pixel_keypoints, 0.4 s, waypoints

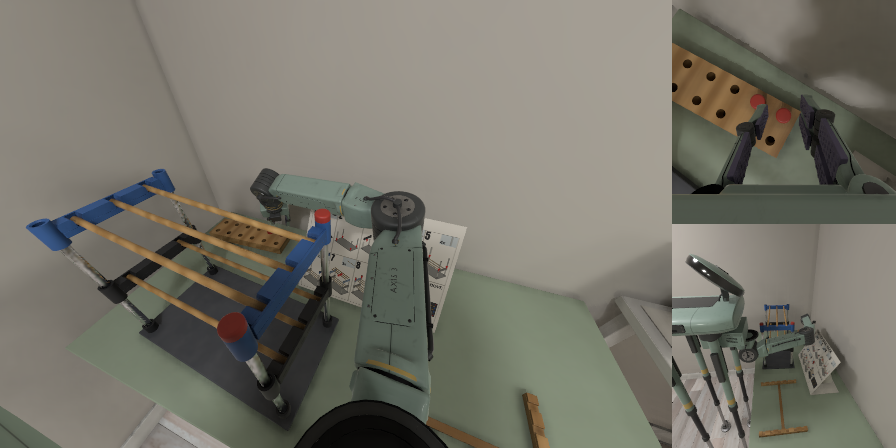R -208 -15 828, -10 36 93, 98 -12 15, 41. Base. Camera 624, 0 -77 -64

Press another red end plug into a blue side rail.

R439481520 B500500500
